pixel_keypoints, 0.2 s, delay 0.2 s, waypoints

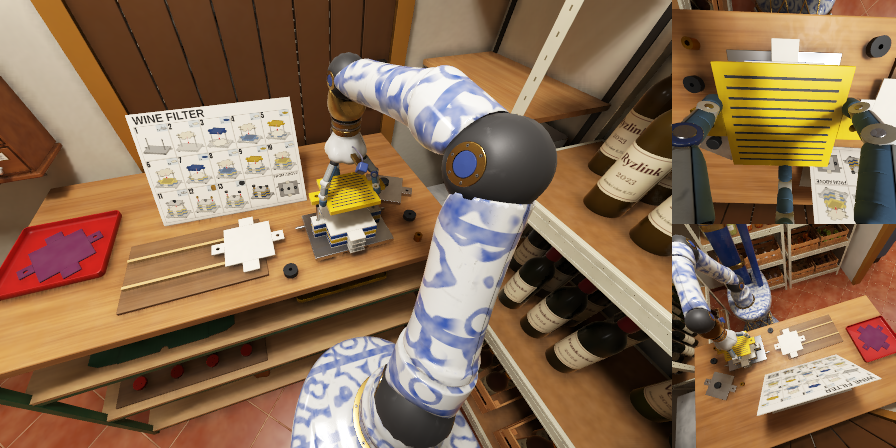R 21 -95 672, 0 66 75, -98 -14 12, 122, tips 0 -80 146, 64 39 147, -45 28 147. Base. Camera 592, 0 -67 -74

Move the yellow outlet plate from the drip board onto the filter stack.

R508383513532450512483442510t499516504i475484504m519491498 B500499500
